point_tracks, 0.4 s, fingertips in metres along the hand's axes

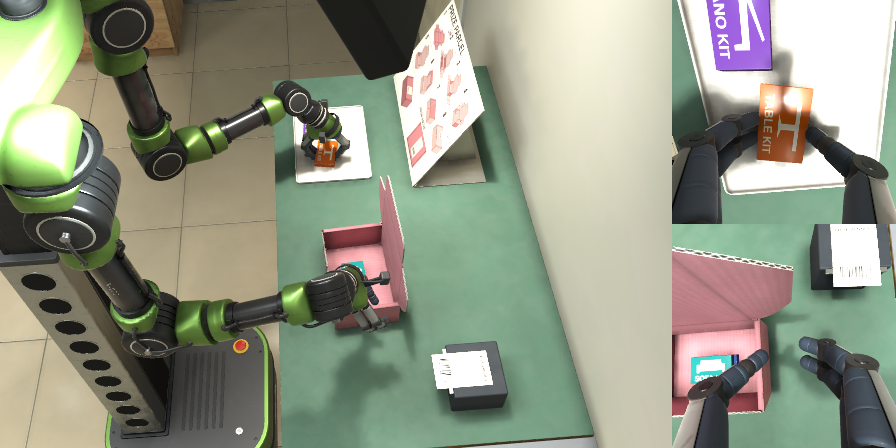R 83 180 1475, 46 47 75, 14 79 -59, 33, tips 0 -26 146, 12 25 146, -12 25 147. L -26 -191 1895, 4 48 88, 99 7 -9, 49, tips 0 32 145, 12 -34 146, -12 -34 146. Base. Camera 1434, -3 -59 -80
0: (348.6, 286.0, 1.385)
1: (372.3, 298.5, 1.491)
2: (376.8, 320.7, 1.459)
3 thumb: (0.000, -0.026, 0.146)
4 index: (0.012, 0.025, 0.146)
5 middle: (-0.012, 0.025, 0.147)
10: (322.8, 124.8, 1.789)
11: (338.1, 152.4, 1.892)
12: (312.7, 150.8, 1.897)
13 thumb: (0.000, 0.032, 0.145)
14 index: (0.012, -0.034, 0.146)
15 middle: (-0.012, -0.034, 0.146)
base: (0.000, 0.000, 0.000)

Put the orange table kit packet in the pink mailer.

0: (348.7, 286.0, 1.385)
1: (372.3, 298.4, 1.491)
2: (376.8, 320.6, 1.459)
3 thumb: (0.000, -0.026, 0.145)
4 index: (0.012, 0.025, 0.147)
10: (322.6, 120.0, 1.717)
11: (337.1, 149.7, 1.817)
12: (317.4, 145.2, 1.829)
13 thumb: (0.000, 0.020, 0.142)
14 index: (0.012, -0.022, 0.145)
15 middle: (-0.012, -0.023, 0.145)
